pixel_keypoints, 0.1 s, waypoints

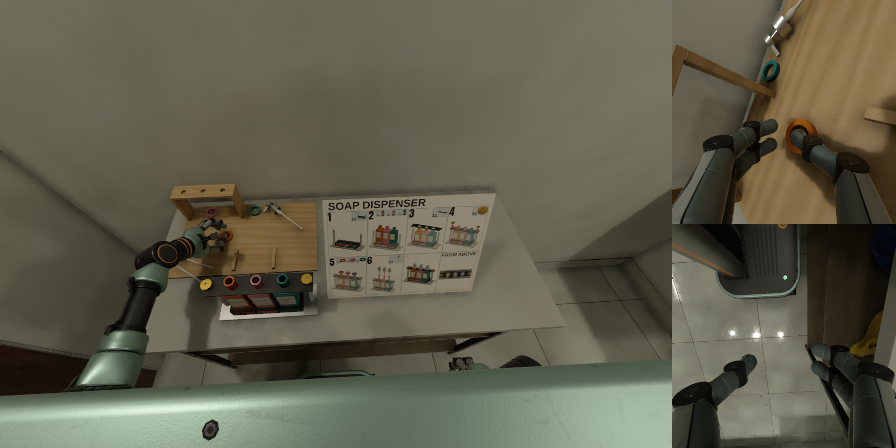R 299 391 614, 0 56 83, -5 -83 56, 59, tips 0 -39 145, 12 38 146, -12 38 146. L -367 26 837, 23 -25 94, 31 94 17, 13, tips 0 16 145, 12 -15 147, -12 -15 147. Base. Camera 1545, 0 -56 -83

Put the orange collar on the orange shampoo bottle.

R649743501632780497620714504t500500500i500501500m500501500 L357529498388521499383502497t500500501i500500500m500500500 B500500500
